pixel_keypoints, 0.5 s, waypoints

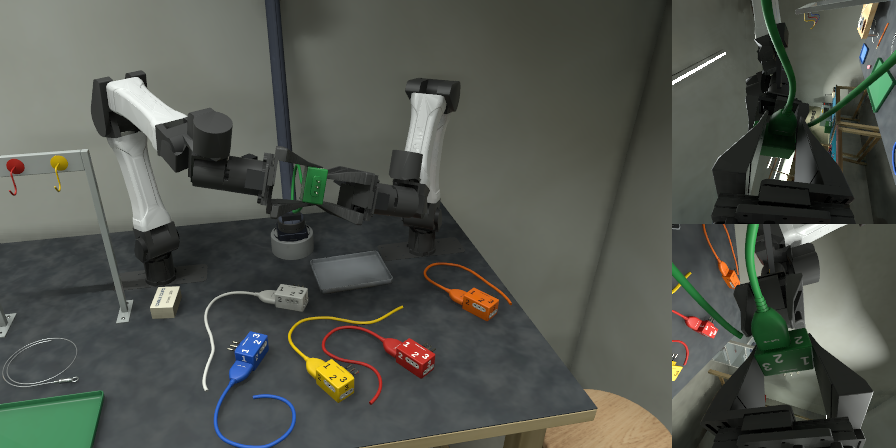R -39 -67 947, 98 14 15, 16 -98 -13, 60. L -49 -66 984, -86 -9 -50, -18 98 13, 40. Camera 704, -1 -87 -49

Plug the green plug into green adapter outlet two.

R407424500473470499480410501 L535456503477472502483415501
